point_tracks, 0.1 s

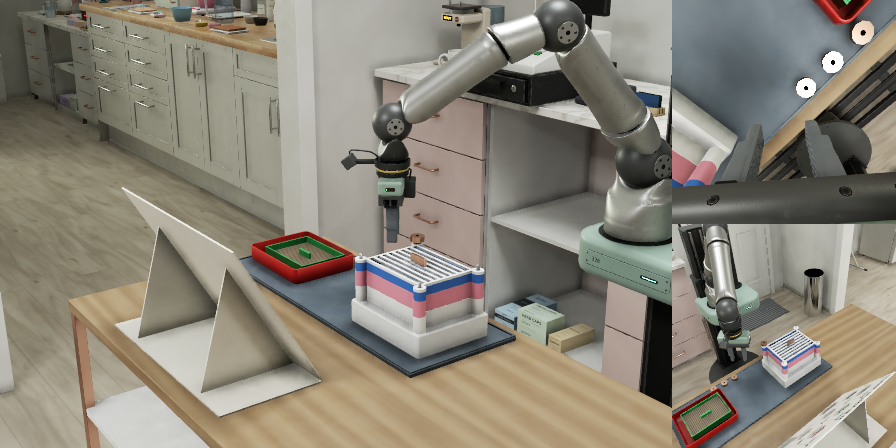R 113 17 1928, 3 94 34, 14 -34 93, 38. Base. Camera 771, -2 -94 -33
0: (391.6, 173.5, 1.887)
1: (390.8, 236.4, 1.900)
2: (393.1, 226.4, 1.955)
base: (0.000, 0.000, 0.000)

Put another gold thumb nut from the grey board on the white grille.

0: (386.6, 189.3, 1.924)
1: (392.2, 250.6, 1.939)
2: (381.7, 241.1, 1.991)
